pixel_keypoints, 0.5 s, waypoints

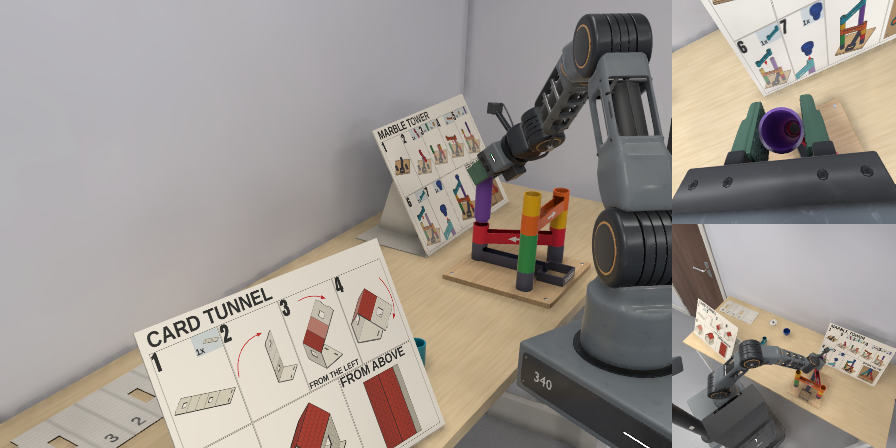R 305 -107 1746, -47 40 79, 77 -24 59, 33. Base. Camera 765, 0 -93 -38

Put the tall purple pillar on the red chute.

R681393504641434509647431498
